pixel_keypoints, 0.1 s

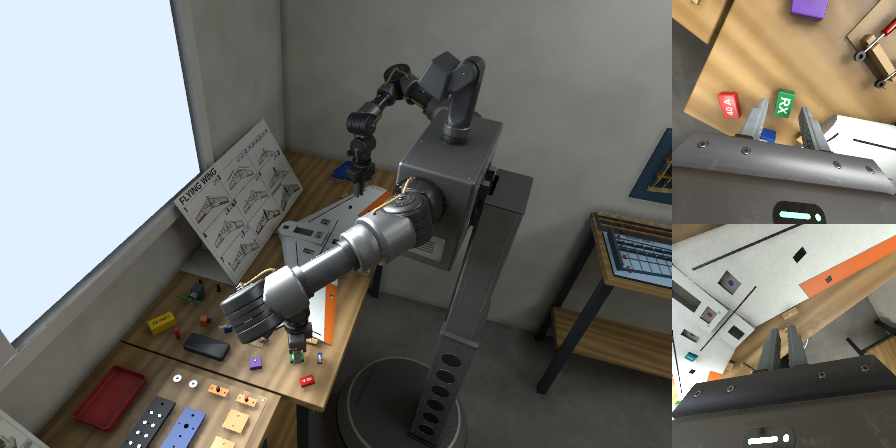R 88 -121 1676, -5 78 62, 74 -39 54, 12. L -115 373 1257, -4 78 63, -17 -62 76, 44. Base. Camera 1116, 4 -78 -62

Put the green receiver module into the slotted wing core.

R524412500 L460654508459680507462707507
